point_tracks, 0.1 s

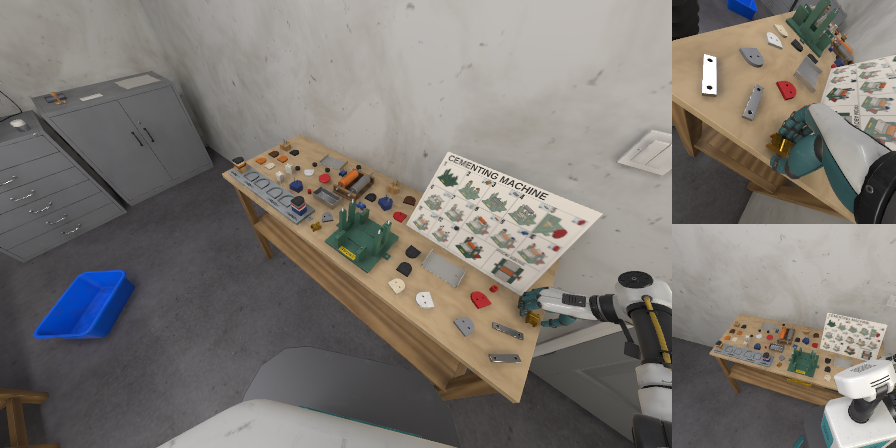R 573 270 645, 1 65 76, -80 -45 40, 37, tips 15 21 125, 21 72 125, 4 73 125, -12 73 122, -27 75 109. Base. Camera 687, -1 -65 -76
0: (565.9, 300.3, 0.555)
1: (545.4, 322.8, 0.634)
2: (522.8, 310.8, 0.657)
3: (0.015, 0.021, 0.125)
4: (0.021, 0.072, 0.125)
5: (0.004, 0.073, 0.125)
6: (-0.012, 0.073, 0.122)
7: (-0.027, 0.075, 0.109)
base: (0.000, 0.000, 0.000)

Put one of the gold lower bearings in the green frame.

0: (565.2, 299.6, 0.556)
1: (540.1, 319.7, 0.640)
2: (526.7, 312.6, 0.653)
3: (0.015, 0.034, 0.125)
4: (0.021, 0.060, 0.125)
5: (0.004, 0.061, 0.125)
6: (-0.012, 0.060, 0.122)
7: (-0.027, 0.064, 0.109)
